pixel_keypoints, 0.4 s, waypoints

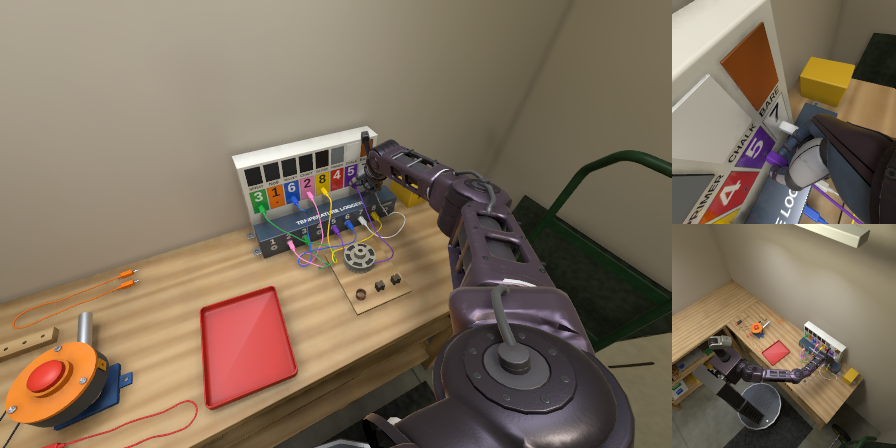R 56 -119 827, -69 27 67, 69 -2 73, 6, tips 12 26 104, 14 53 105, 6 38 53, -8 36 47, -18 35 43. Base. Head -37 46. Camera 637, 1 -70 -71

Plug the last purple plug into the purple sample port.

R554420488516444485524445493t500499500i499502500m500499503r500499503l501499502 B500500500
